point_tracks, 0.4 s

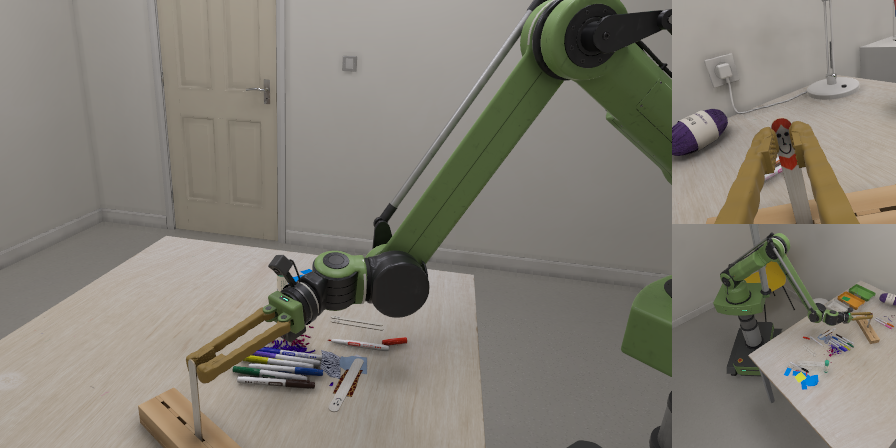R -176 188 647, -68 37 -63, -73 -26 63, 11. Camera 1278, 3 -94 -34
0: (271.8, 319.6, 0.723)
1: (209.5, 369.4, 0.637)
2: (196.7, 359.1, 0.656)

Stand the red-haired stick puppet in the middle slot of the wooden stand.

0: (271.8, 321.0, 0.723)
1: (209.4, 370.8, 0.638)
2: (197.1, 360.9, 0.657)
